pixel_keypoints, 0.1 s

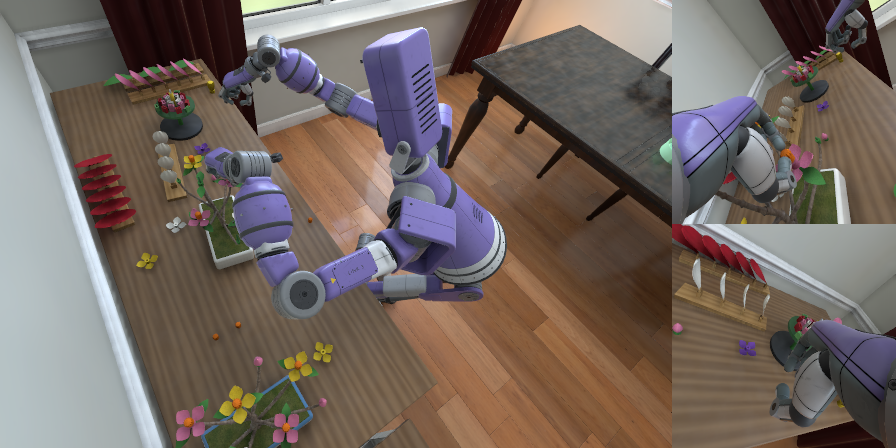R -336 -404 1155, -16 55 82, -99 -5 -16, 9, tips 17 30 106, 17 65 108, 6 43 74, -10 40 66. L -297 -126 915, -27 40 87, 69 71 -11, 3, tips 17 -33 107, 18 -59 108, 7 -43 73, -10 -41 65. Base. Camera 923, 11 -55 -83

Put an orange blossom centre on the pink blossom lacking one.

R398274500403322500399321501t500500500i500500500m500500500r500500499 L389391503392433503388427502t500500500i500502500m500500500r500500500 B500500500
